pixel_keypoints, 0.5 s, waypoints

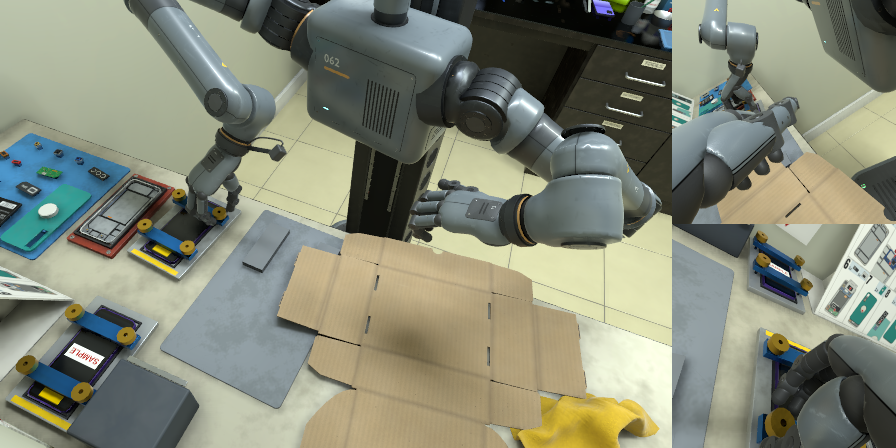R -231 -25 838, -5 62 78, -77 47 -43, 29, tips 17 24 124, 26 70 124, 6 70 124, -13 40 67. L 184 15 666, -3 44 90, 87 45 -19, 0, tips 67 -95 79, 27 -81 105, 6 -85 111, -16 -79 106. Camera 1516, 5 -64 -77

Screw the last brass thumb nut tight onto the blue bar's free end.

R373413503386468504381489501t500506500i500495500m500493500r500500500 L640456500620517500609509500t499500500i500500500m500500500r500500499
